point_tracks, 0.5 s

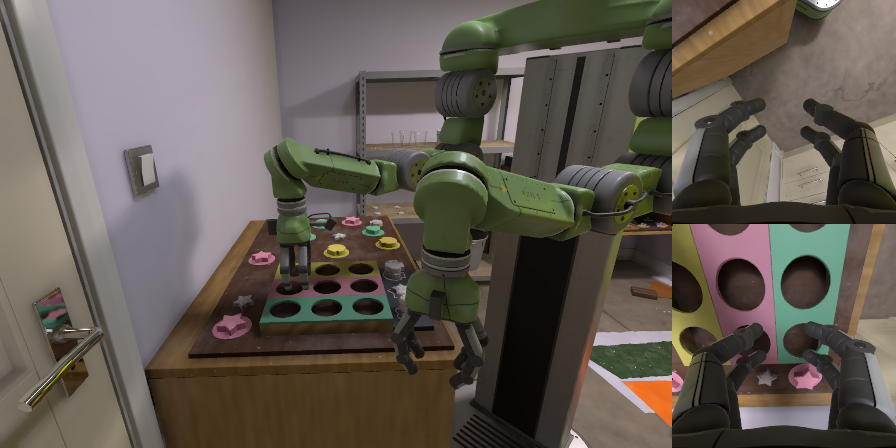R -83 117 746, 4 94 33, 1 33 -95, 46, tips 18 -31 147, 18 31 147, -18 31 147, -18 -30 147. L 144 199 484, 3 95 32, 89 12 -44, 41, tips 19 29 146, 18 -29 147, -18 -30 147, -18 29 147. Base. Camera 456, -3 -95 -33
0: (292.6, 224.5, 0.707)
1: (298.6, 269.0, 0.777)
2: (295.7, 283.1, 0.715)
3: (0.018, -0.031, 0.147)
4: (0.018, 0.031, 0.147)
5: (-0.018, 0.031, 0.147)
6: (-0.018, -0.030, 0.147)
10: (441.8, 288.2, 0.445)
11: (457.8, 368.9, 0.471)
12: (414.2, 355.9, 0.497)
13: (0.019, 0.029, 0.146)
14: (0.018, -0.029, 0.147)
15: (-0.018, -0.030, 0.147)
16: (-0.018, 0.029, 0.147)
base: (0.000, 0.000, 0.000)

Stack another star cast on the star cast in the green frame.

0: (245.8, 221.5, 0.748)
1: (257.0, 264.2, 0.817)
2: (245.9, 277.0, 0.756)
3: (0.018, -0.030, 0.147)
6: (-0.018, -0.031, 0.147)
10: (441.5, 288.2, 0.446)
11: (457.5, 368.8, 0.471)
12: (414.0, 355.9, 0.498)
15: (-0.018, -0.029, 0.147)
